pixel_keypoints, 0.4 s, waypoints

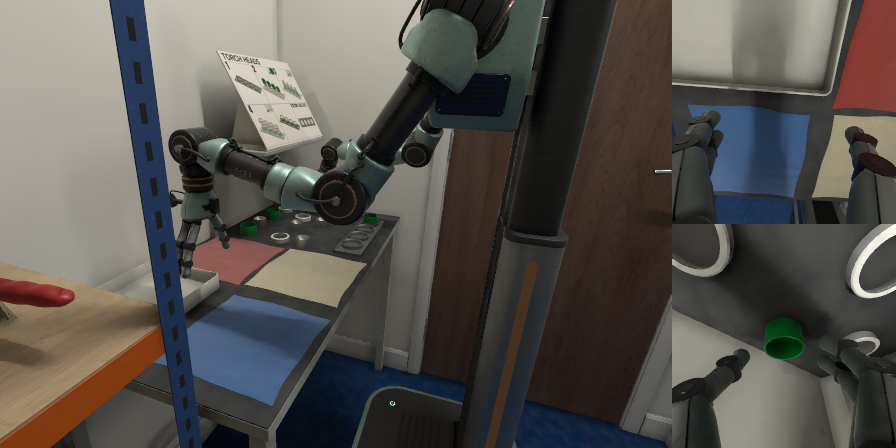R -67 -109 1477, -24 68 69, -90 12 -43, 73, tips 0 -46 146, 12 45 147, -12 44 147. L -283 68 787, -3 94 34, 32 -31 90, 126, tips 0 75 145, 12 -74 147, -12 -74 147. Base. Camera 1216, 3 -94 -34

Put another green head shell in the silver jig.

R487432515492463516469466513t500500500i500500500m500500500 L364466500389527500346566500
